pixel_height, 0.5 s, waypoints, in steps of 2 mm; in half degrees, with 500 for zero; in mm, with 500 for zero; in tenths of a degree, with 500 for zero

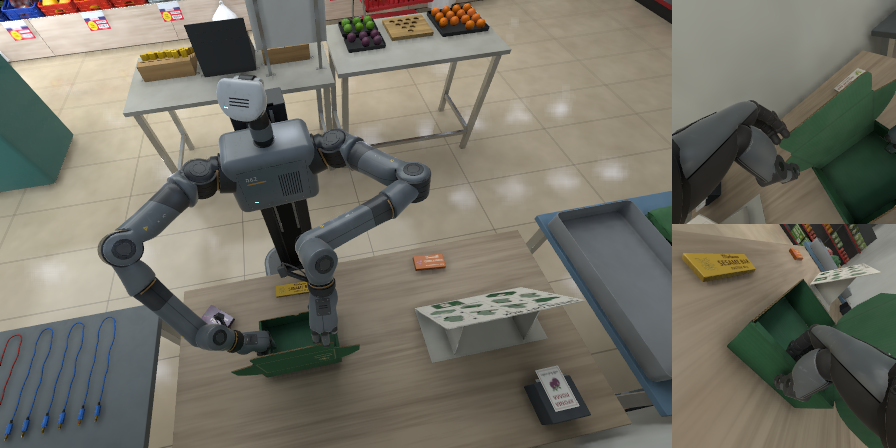R -289 1147 255, 2 99 -17, 97 2 25, 3, tips 17 37 122, 24 57 123, 6 56 124, -14 43 57. L -72 847 246, -2 100 7, -11 -8 99, 42, tips 17 -18 124, 26 -76 125, 6 -76 125, -13 -40 66. Base. Camera 1975, -3 83 55, 100 4 0

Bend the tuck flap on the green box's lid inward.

R262349408501500500497t504530486i499486494m500486493r500500501 L318354545501489500496t500498500i500501500m500501500r500500500 B500500500
